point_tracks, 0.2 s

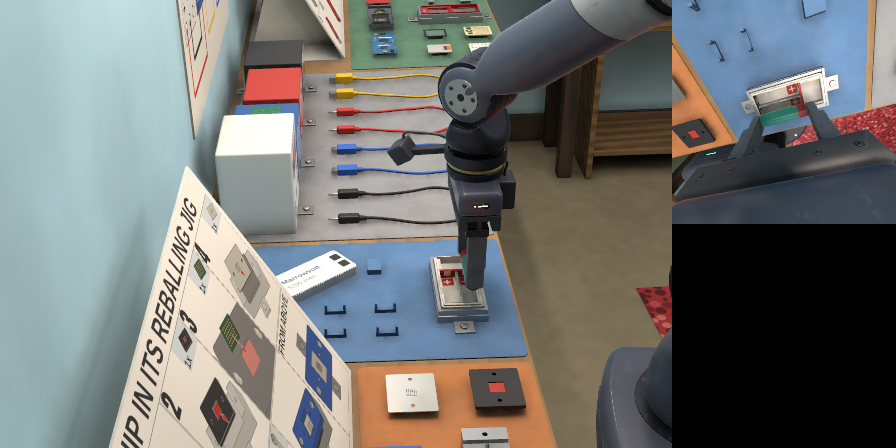R 160 43 1163, 3 86 52, -1 -52 86, 64. Camera 695, -4 -86 -51
0: (473.8, 169.9, 1.101)
1: (474.2, 279.3, 1.127)
2: (465.0, 240.5, 1.199)

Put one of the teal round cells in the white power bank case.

0: (473.9, 170.9, 1.101)
1: (474.1, 279.2, 1.129)
2: (465.7, 242.2, 1.197)
